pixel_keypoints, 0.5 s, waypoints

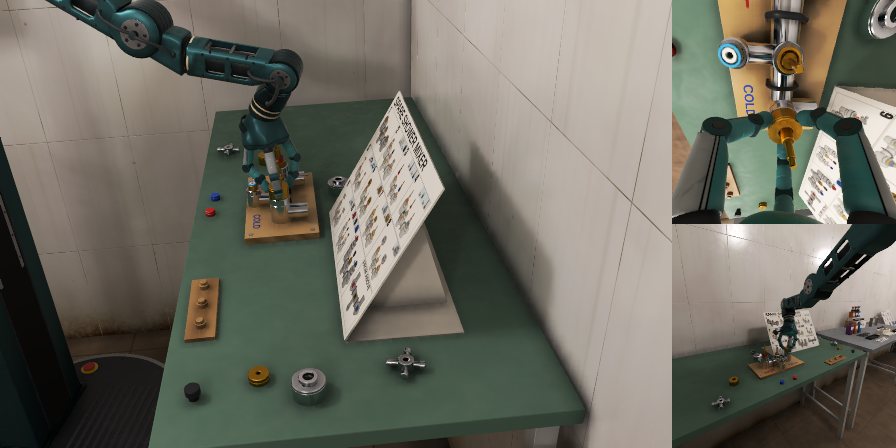R -119 -77 1344, 18 88 44, 91 1 -40, 34, tips 0 -24 151, 22 13 151, -23 13 152. Base. Camera 1544, -5 -86 -50

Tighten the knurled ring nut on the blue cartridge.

R432356506437438504444445495t500518492i472484483m530483481 B500500500
